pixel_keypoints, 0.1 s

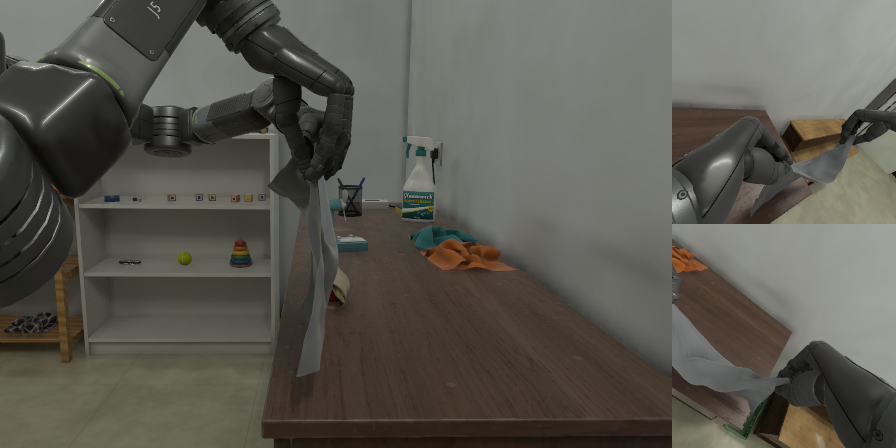R -25 -59 558, -2 97 25, 99 -1 11, 0, tips 14 43 124, 21 51 126, 5 47 126, -12 47 122, -28 49 109. L -30 -97 771, -16 62 -77, -98 -5 17, 0, tips 9 -42 124, 18 -46 124, 3 -49 127, -12 -47 122, -28 -49 109. Base. Camera 1108, 1 -98 -18

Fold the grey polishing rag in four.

R477238505t503521491i499486494m500495497r500500500l500500500 L493342504t508480492i501510496m501508496r500499500l500499500
